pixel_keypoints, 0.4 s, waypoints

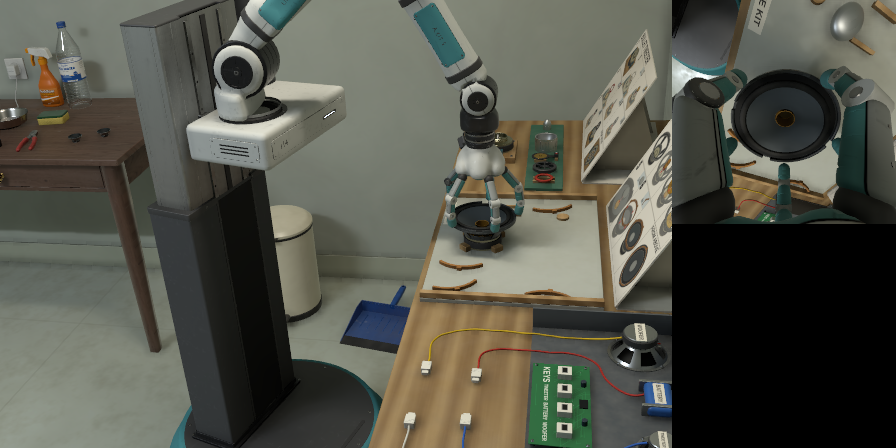R 304 -29 1714, 9 89 45, 74 24 -63, 135, tips 0 -76 147, 71 -23 147, 45 62 147, -44 61 147, -70 -23 147. Base. Camera 863, -9 -89 -45

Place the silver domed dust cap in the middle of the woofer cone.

R642398499612464501676490498t500498500i502500500m501501500r499502500l496499500 B500500500
